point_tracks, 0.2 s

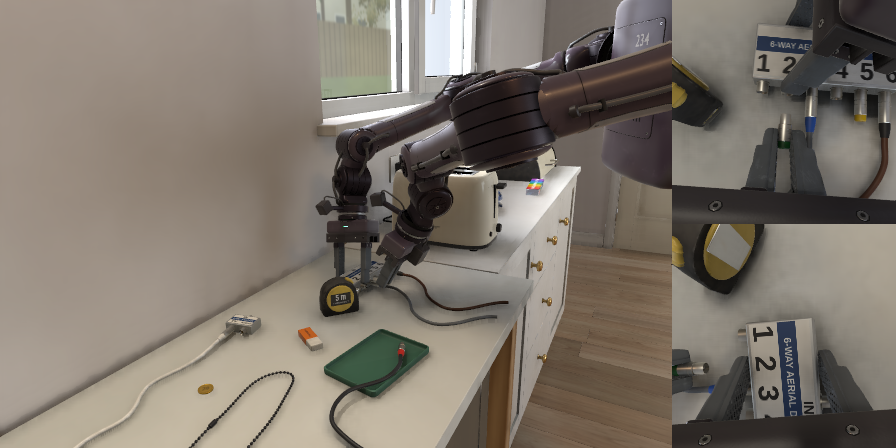R 35 113 1006, 0 100 -5, -77 3 63, 56. L 100 111 944, -33 78 53, 61 -25 75, 10. Base. Camera 422, -5 -96 -29
0: (351.5, 219.8, 1.012)
1: (365.8, 276.3, 0.982)
2: (337.5, 274.8, 1.030)
10: (408.8, 232.2, 0.881)
11: (388.2, 275.4, 0.956)
12: (380.4, 280.5, 0.933)
base: (0.000, 0.000, 0.000)

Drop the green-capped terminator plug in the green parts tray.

0: (351.6, 220.7, 1.013)
1: (364.2, 277.0, 0.986)
2: (339.7, 275.7, 1.028)
10: (407.6, 217.1, 0.863)
11: (385.9, 263.0, 0.935)
12: (380.3, 266.2, 0.921)
